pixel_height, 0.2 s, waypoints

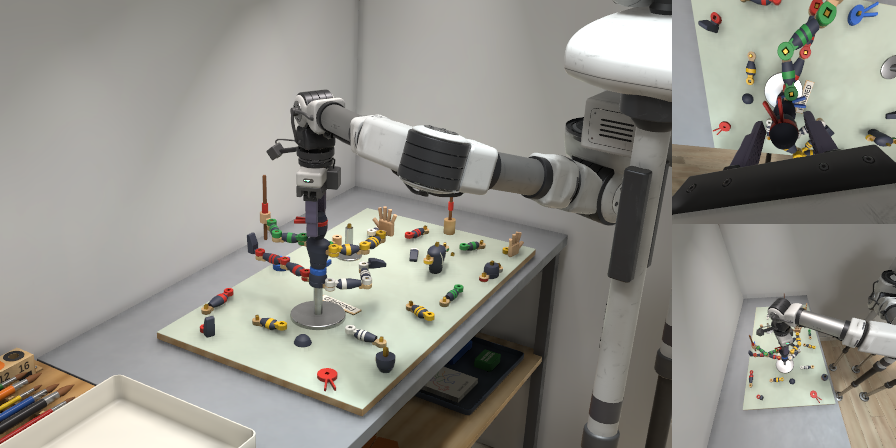R -30 648 1556, 1 100 0, 21 0 98, 54. Base. Camera 866, 0 38 92, 100 -1 0

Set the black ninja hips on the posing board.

R315218228 B500500500
